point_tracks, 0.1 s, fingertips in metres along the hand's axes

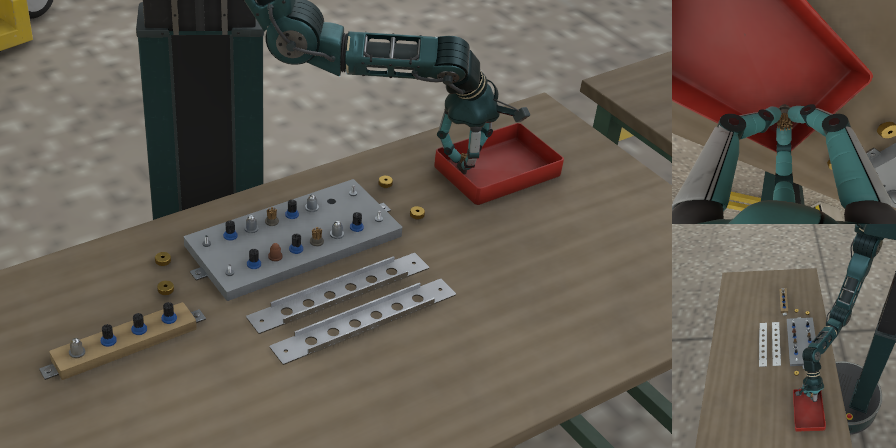R 239 -123 2069, -4 78 63, -79 36 -49, 11, tips 0 -13 153, 13 7 153, -13 7 152. Base. Camera 1229, 4 -78 -63
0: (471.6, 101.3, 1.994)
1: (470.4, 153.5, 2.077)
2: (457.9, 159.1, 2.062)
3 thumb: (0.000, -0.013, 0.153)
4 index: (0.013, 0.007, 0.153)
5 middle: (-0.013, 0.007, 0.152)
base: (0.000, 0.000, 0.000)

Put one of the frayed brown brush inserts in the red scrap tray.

0: (471.4, 101.8, 1.995)
1: (470.6, 153.9, 2.078)
2: (457.6, 159.7, 2.062)
3 thumb: (0.000, -0.014, 0.153)
4 index: (0.014, 0.008, 0.153)
5 middle: (-0.014, 0.008, 0.152)
